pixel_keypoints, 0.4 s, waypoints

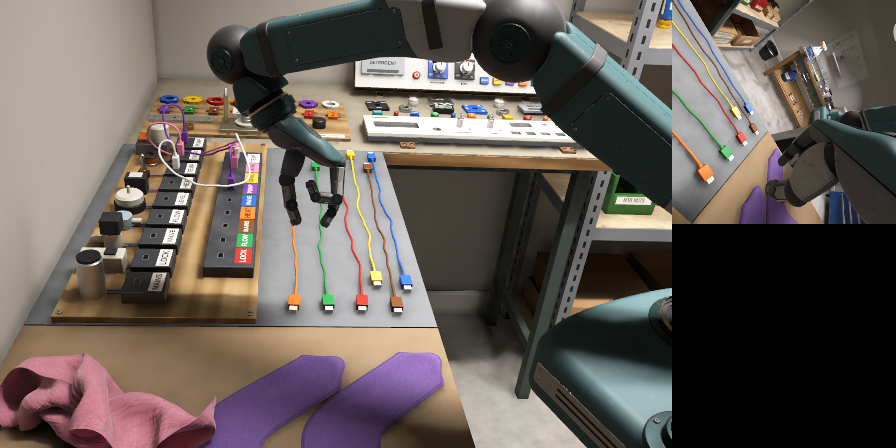R -34 -10 909, -8 99 14, 99 6 11, 14, tips 15 26 125, 15 67 126, 6 44 74. Base. Camera 608, 6 -87 -49

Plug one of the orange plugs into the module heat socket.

R462474587448589593468592589t500500500i500500500m500500499 B500500500
